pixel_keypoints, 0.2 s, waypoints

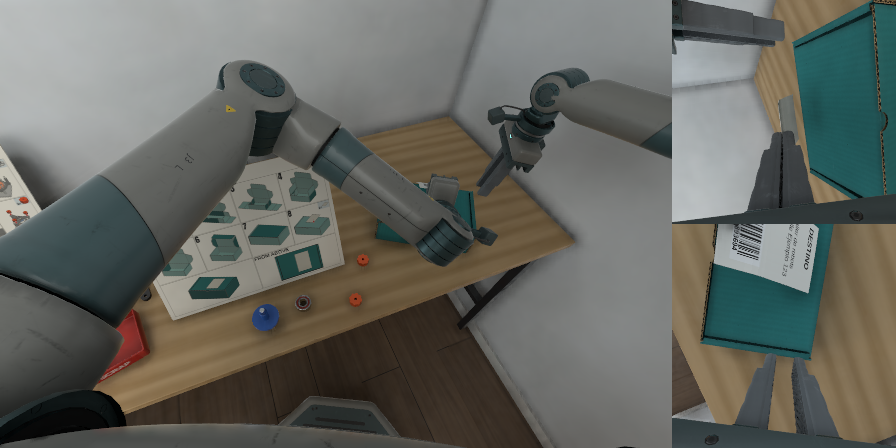R 370 -93 758, -14 57 81, 18 -79 59, 19. L 224 -82 702, 22 -40 89, -9 90 43, 0. Base. Head 5 53. Camera 1488, 0 -60 -80

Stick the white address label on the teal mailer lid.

R674389500 L597476510593457511596441507
